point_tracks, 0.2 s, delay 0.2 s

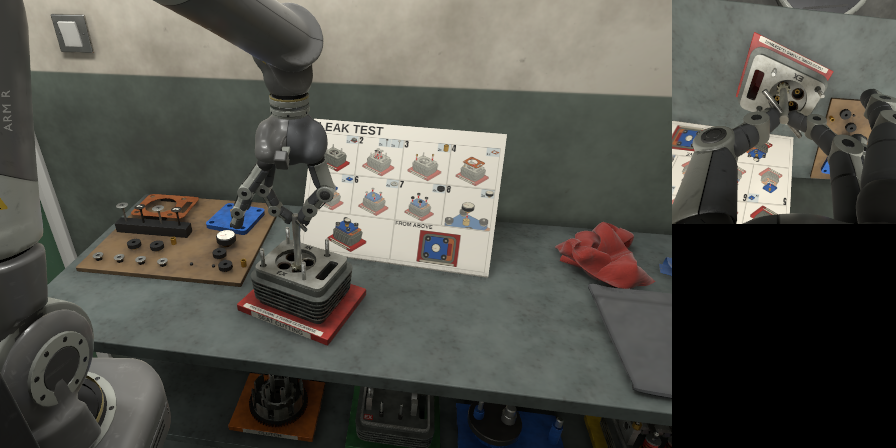R -70 -19 820, 0 86 52, -99 -6 11, 5, tips 0 -16 175, 30 95 177, 0 13 176, -30 99 175. Base. Camera 622, 0 -86 -52
0: (290.9, 146.0, 0.758)
1: (301.5, 212.2, 0.819)
2: (287.0, 211.3, 0.822)
3: (0.000, -0.016, 0.175)
4: (0.030, 0.095, 0.177)
5: (0.000, 0.013, 0.176)
6: (-0.030, 0.099, 0.175)
base: (0.000, 0.000, 0.000)

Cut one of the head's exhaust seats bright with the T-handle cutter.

0: (290.8, 157.4, 0.768)
1: (299.5, 222.6, 0.827)
2: (289.2, 220.3, 0.834)
3: (0.000, 0.019, 0.154)
4: (0.030, 0.094, 0.177)
5: (0.000, -0.036, 0.142)
6: (-0.030, 0.098, 0.175)
